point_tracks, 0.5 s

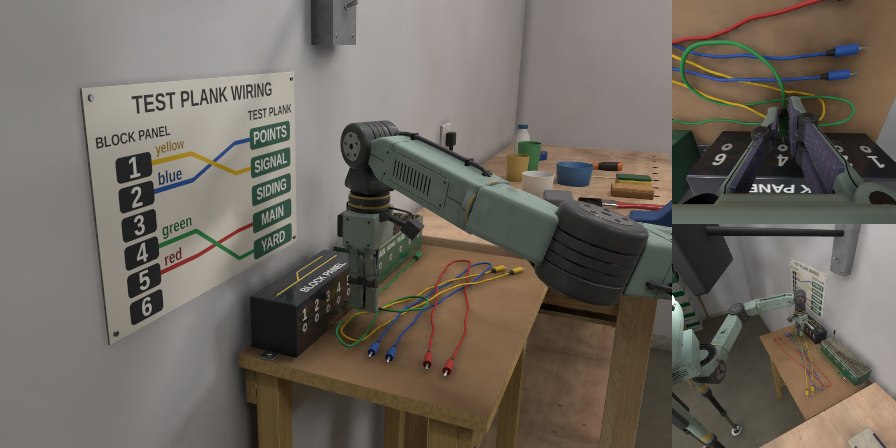R 49 117 984, -1 96 29, -43 26 -87, 11. Base. Camera 1304, 0 -96 -28
0: (367.7, 224.5, 0.949)
1: (369.6, 293.1, 0.997)
2: (362.3, 300.0, 0.970)
base: (0.000, 0.000, 0.000)

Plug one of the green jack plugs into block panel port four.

0: (362.4, 222.9, 0.954)
1: (363.9, 292.7, 0.996)
2: (359.1, 297.1, 0.979)
